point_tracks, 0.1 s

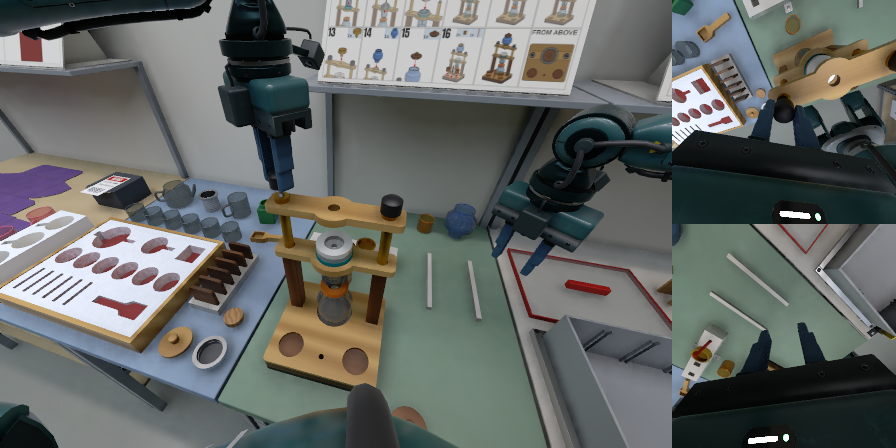R 301 59 426, 1 77 64, 59 51 -62, 38. L -79 -66 343, 0 78 63, 65 47 -59, 27. Base. Head 6 39. Camera 1276, 0 -78 -63
0: (550.5, 198.7, 0.349)
1: (495.4, 247.7, 0.444)
2: (530.7, 268.1, 0.407)
10: (260.7, 74.1, 0.268)
11: (286.2, 181.4, 0.329)
12: (268.7, 169.1, 0.357)
base: (0.000, 0.000, 0.000)
head: (0.104, 0.682)

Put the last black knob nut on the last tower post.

0: (550.6, 198.7, 0.349)
1: (495.5, 247.8, 0.444)
2: (530.8, 268.1, 0.408)
10: (261.6, 79.9, 0.271)
11: (284.7, 183.6, 0.336)
12: (271.0, 173.8, 0.357)
